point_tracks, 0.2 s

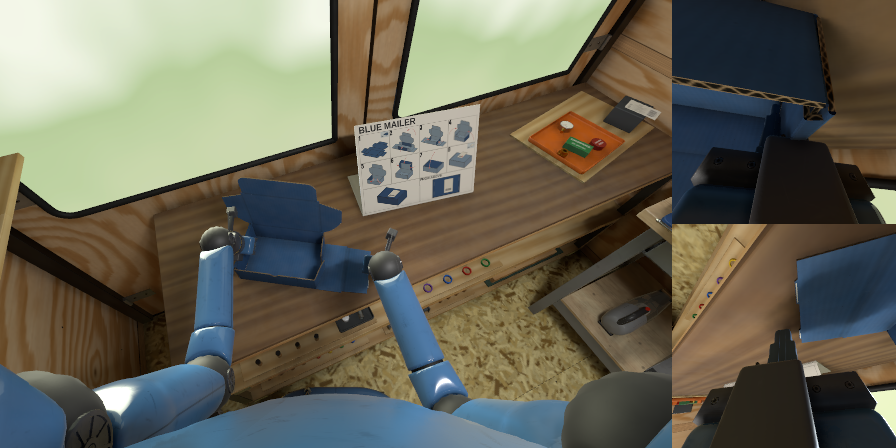R 127 124 918, 7 11 99, -99 -12 8, 0. L -272 68 962, 7 11 99, -99 -12 8, 13. Base. Head 0 56. Camera 860, 0 -56 -83
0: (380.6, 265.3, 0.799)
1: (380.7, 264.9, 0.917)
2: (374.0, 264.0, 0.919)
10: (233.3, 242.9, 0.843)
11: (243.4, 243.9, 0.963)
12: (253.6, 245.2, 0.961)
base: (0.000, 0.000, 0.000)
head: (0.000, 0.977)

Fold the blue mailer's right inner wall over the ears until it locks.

0: (379.9, 265.3, 0.800)
1: (380.1, 264.8, 0.918)
2: (373.4, 263.9, 0.920)
10: (233.7, 245.7, 0.848)
11: (244.9, 245.2, 0.969)
12: (253.1, 246.3, 0.966)
